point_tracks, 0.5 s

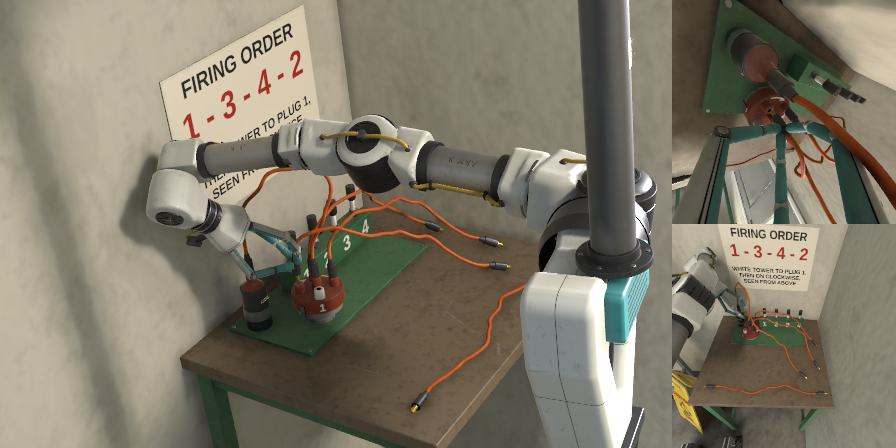R -81 64 1938, 66 36 66, 36 -92 15, 8, tips 0 -12 198, 9 4 199, -8 -1 199. Base. Camera 1125, -13 -87 -48
0: (244.6, 234.9, 1.858)
1: (288.4, 264.8, 1.936)
2: (293.8, 250.8, 1.940)
3: (0.000, -0.012, 0.198)
4: (0.009, 0.004, 0.199)
5: (-0.008, -0.001, 0.199)
base: (0.000, 0.000, 0.000)

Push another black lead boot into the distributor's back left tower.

0: (247.5, 241.4, 1.859)
1: (291.2, 268.1, 1.939)
2: (294.8, 258.0, 1.943)
3: (0.000, -0.007, 0.196)
4: (-0.004, -0.003, 0.193)
5: (0.009, -0.006, 0.192)
